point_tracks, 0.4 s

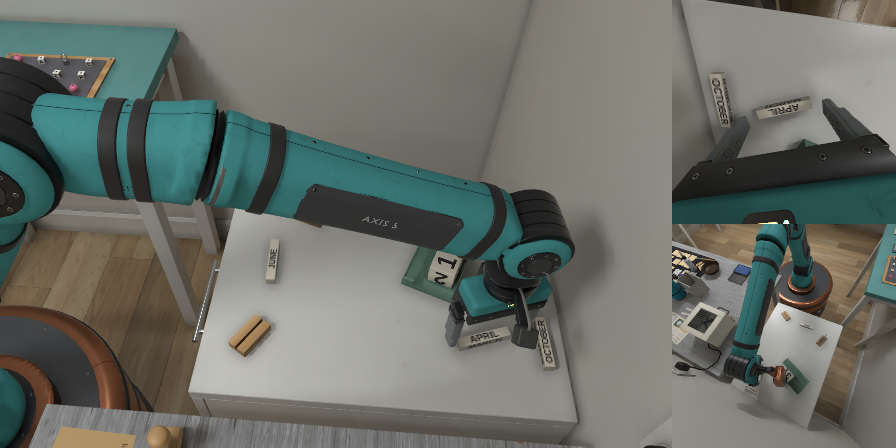R 222 153 825, -1 63 78, -97 19 -17, 102. Camera 1475, 0 -63 -77
0: (506.2, 282.6, 0.732)
1: (524.4, 318.3, 0.835)
2: (447.5, 337.0, 0.815)

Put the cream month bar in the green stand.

0: (503.5, 288.1, 0.743)
1: (521.8, 322.7, 0.846)
2: (445.9, 341.3, 0.826)
